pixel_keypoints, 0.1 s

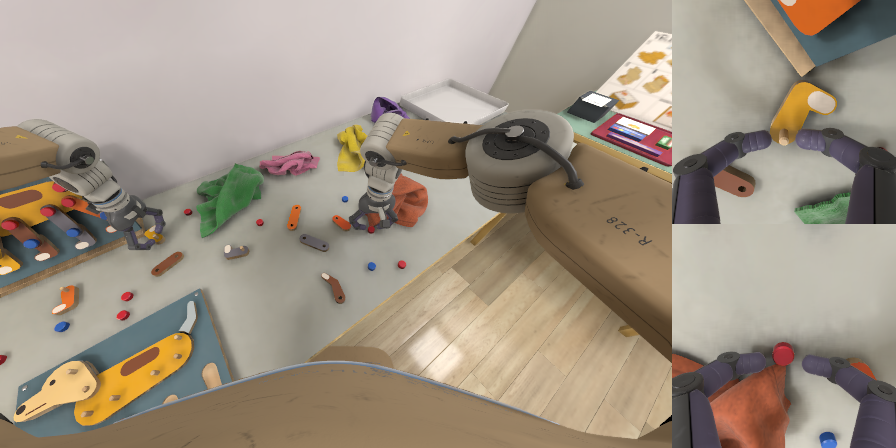R 104 14 661, 0 60 80, -100 6 -5, 31, tips 0 -24 130, 0 24 130. L -509 40 638, 0 60 80, 3 -80 60, 20, tips 0 18 130, 0 -19 131. Base. Head 0 53. Camera 553, 0 -59 -81

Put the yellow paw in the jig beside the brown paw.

R539469517543509515523510515t500500501i500500500 L290480502325513498319526506t500500500i500500500 B500500500 E501500
